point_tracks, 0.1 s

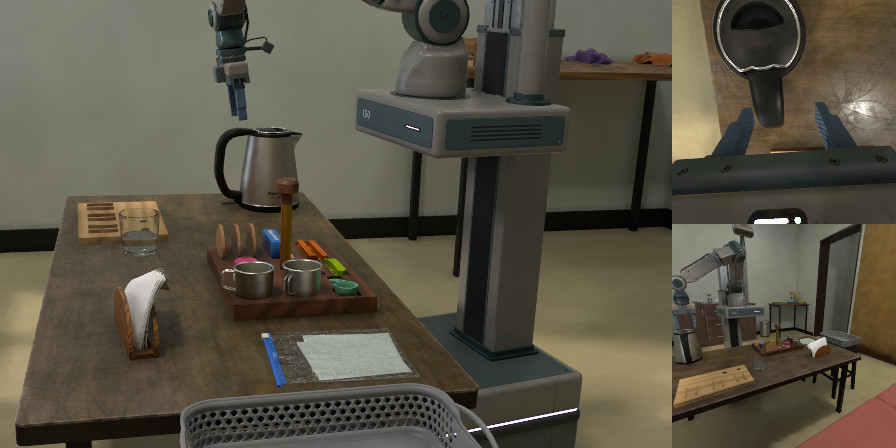R -229 -261 2044, 9 95 29, 33 25 -91, 65. Base. Camera 512, 4 -97 -26
0: (231.4, 60.6, 2.009)
1: (233.8, 109.6, 2.083)
2: (241.9, 114.4, 2.005)
base: (0.000, 0.000, 0.000)

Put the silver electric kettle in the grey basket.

0: (232.9, 60.1, 2.026)
1: (234.9, 108.5, 2.101)
2: (243.4, 113.5, 2.024)
